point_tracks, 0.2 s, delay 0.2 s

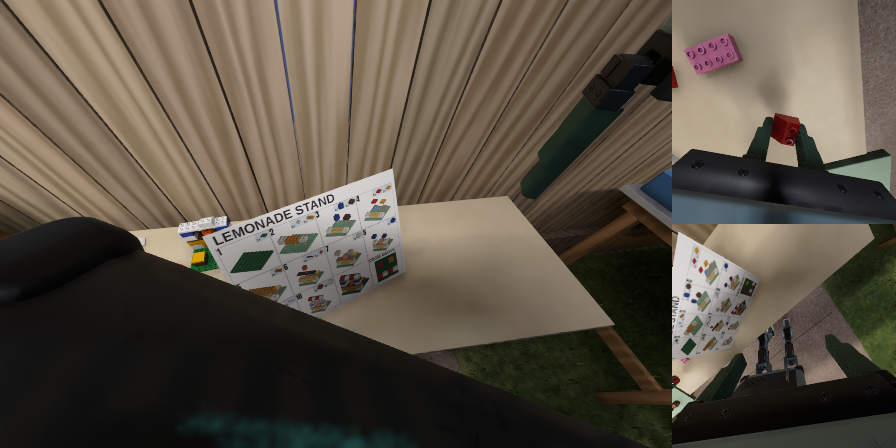R 223 -20 173, 0 62 79, 94 27 -21, 110. L -561 228 500, 0 62 79, -41 72 -57, 31. Base. Head 20 52. Camera 1377, 0 -62 -79
0: (969.4, -43.1, 0.079)
1: (529.4, 178.4, 0.187)
2: (734.5, 220.1, 0.159)
10: (25.3, 307.8, 0.406)
11: (71.2, 336.6, 0.485)
12: (95.0, 314.3, 0.514)
base: (0.000, 0.000, 0.000)
head: (0.351, 0.906)

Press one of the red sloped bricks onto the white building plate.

0: (967.1, -40.2, 0.079)
1: (529.3, 179.2, 0.187)
2: (733.9, 221.0, 0.160)
10: (71.8, 260.5, 0.434)
11: (115.5, 289.3, 0.522)
12: (122.4, 281.4, 0.534)
